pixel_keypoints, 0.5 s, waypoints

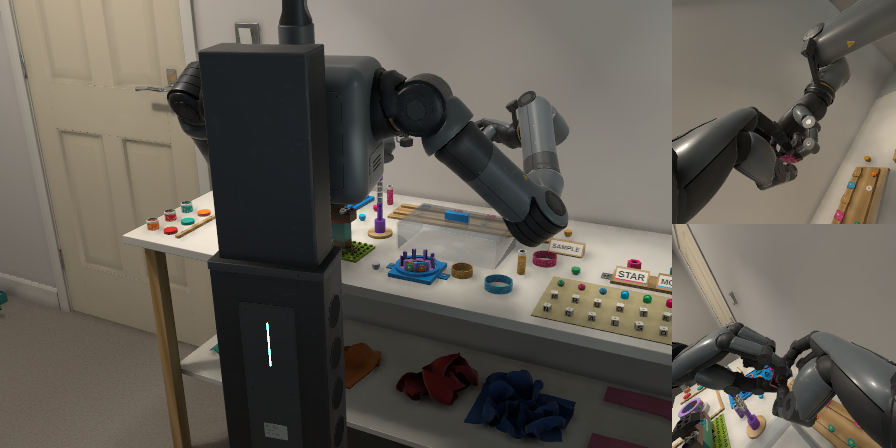R 299 -185 1725, -83 48 29, 1 -51 86, 7, tips 17 29 108, 25 60 109, 6 44 65, -13 42 58. L 291 -196 1716, 63 55 54, -67 74 3, 10, tips 17 -28 124, 25 -64 125, 6 -44 74, -13 -40 66. Base. Camera 725, -3 -93 -38

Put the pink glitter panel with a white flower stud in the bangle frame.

R668345500624386502622381498t501504499i500496498m500500500r500499501 L593328500618381500623371500t500490500i499511500m500500500r500500500 B500500500
